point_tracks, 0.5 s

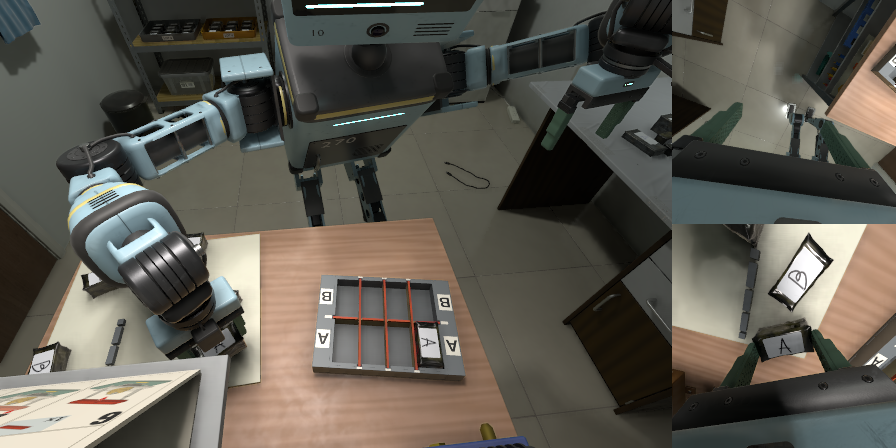R -192 191 532, 0 65 76, 78 -48 41, 73. L 433 -158 593, 0 65 76, -96 22 -19, 110. Base. Camera 595, 0 -65 -76
0: (190.9, 307.5, 0.442)
1: (188.2, 360.5, 0.514)
2: (241.7, 324.6, 0.551)
10: (620.1, 67.1, 0.502)
11: (546.2, 141.2, 0.581)
12: (605.9, 128.7, 0.605)
base: (0.000, 0.000, 0.000)

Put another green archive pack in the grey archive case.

0: (232.2, 277.2, 0.423)
1: (226.7, 339.3, 0.492)
2: (272.8, 297.8, 0.536)
10: (620.0, 67.1, 0.502)
11: (546.2, 141.1, 0.581)
12: (605.9, 128.7, 0.605)
